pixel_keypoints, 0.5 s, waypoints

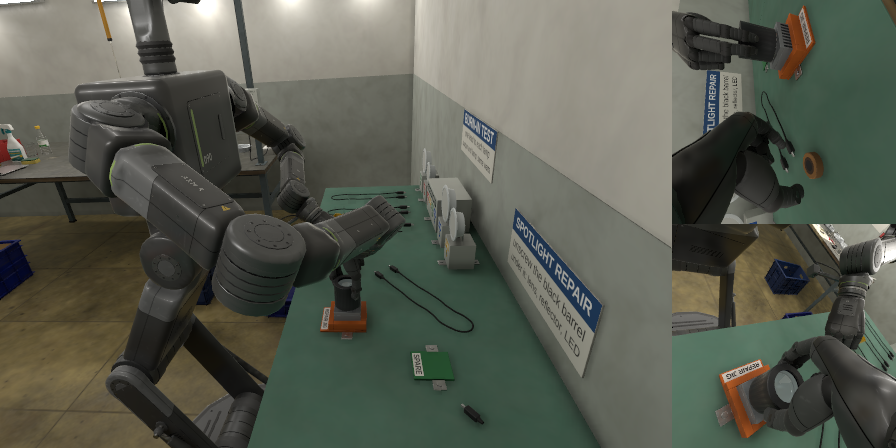R 25 140 859, 5 91 41, -52 -33 79, 52, tips 16 14 124, 24 81 125, 6 82 125, -10 40 59, -21 40 53. L 33 87 1070, 61 58 54, -40 -36 84, 34, tips 15 -13 124, 15 -80 126, 7 -44 75, -10 -40 66, -21 -39 59. Base. Camera 587, -6 -90 -42

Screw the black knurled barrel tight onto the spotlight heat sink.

R508521501505603508514582496t500514498i498492499m500492498r499502497l500501498 L484508501507538504516552497t500500500i500500500m500501500r500500500l500500499 B500500500
